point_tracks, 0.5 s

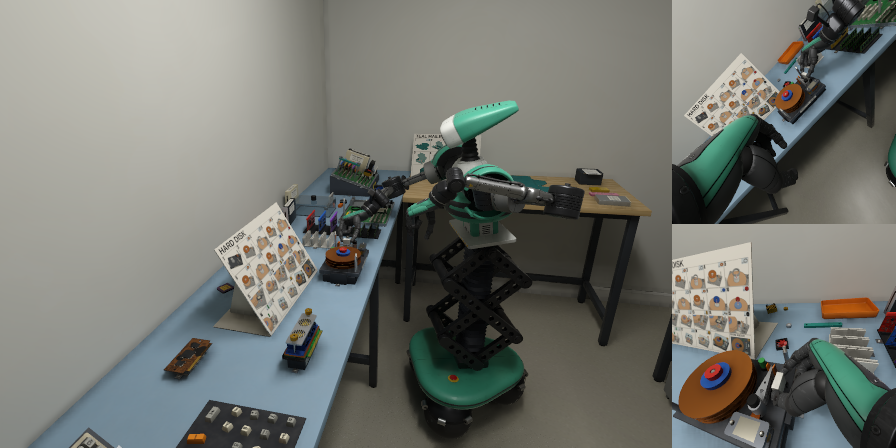R 43 59 1682, -17 91 -37, -96 -7 26, 14, tips 15 26 124, 15 65 126, 7 44 67, -10 41 60, -21 40 55. L 265 33 1363, 3 93 37, 88 15 -45, 21, tips 15 -22 125, 15 -72 126, 7 -43 74, -10 -40 66, -21 -39 60. Base. Camera 762, -2 -93 -37
0: (350.7, 210.6, 1.727)
1: (350.1, 238.5, 1.678)
2: (341.8, 237.7, 1.686)
3: (0.015, 0.026, 0.124)
4: (0.015, 0.065, 0.126)
5: (0.007, 0.044, 0.067)
6: (-0.010, 0.041, 0.060)
7: (-0.021, 0.040, 0.055)
10: (419.7, 197.5, 1.319)
11: (424.3, 234.3, 1.354)
12: (411.9, 232.2, 1.373)
13: (0.015, -0.022, 0.125)
14: (0.015, -0.072, 0.126)
15: (0.007, -0.043, 0.074)
16: (-0.010, -0.040, 0.066)
17: (-0.021, -0.039, 0.060)
base: (0.000, 0.000, 0.000)

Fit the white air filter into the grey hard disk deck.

0: (350.8, 212.3, 1.729)
1: (348.6, 240.1, 1.682)
2: (343.7, 239.7, 1.687)
3: (0.015, 0.031, 0.123)
4: (0.016, 0.059, 0.125)
7: (-0.021, 0.040, 0.054)
17: (-0.021, -0.039, 0.059)
